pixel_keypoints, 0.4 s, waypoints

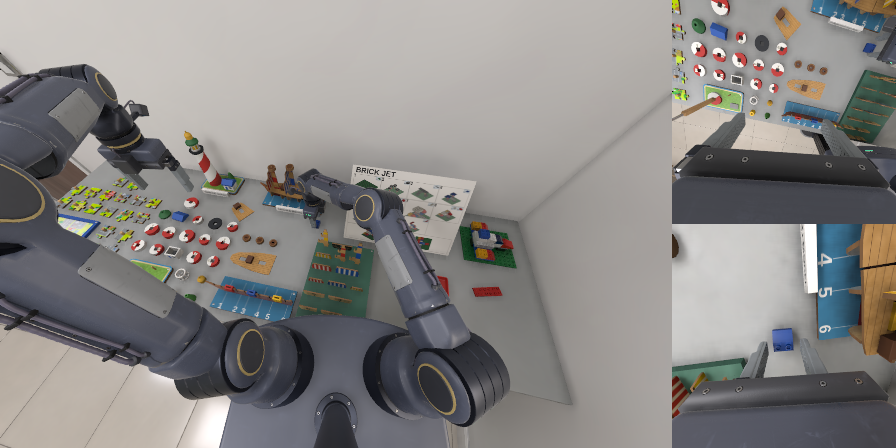R -85 -19 937, 1 56 83, 26 -80 54, 46. L -428 -97 560, 0 57 82, 100 5 -3, 110. Base. Camera 805, 0 -56 -83

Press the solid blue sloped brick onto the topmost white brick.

R477469517478499527480492504 L293379500355442500304439500 B500500500
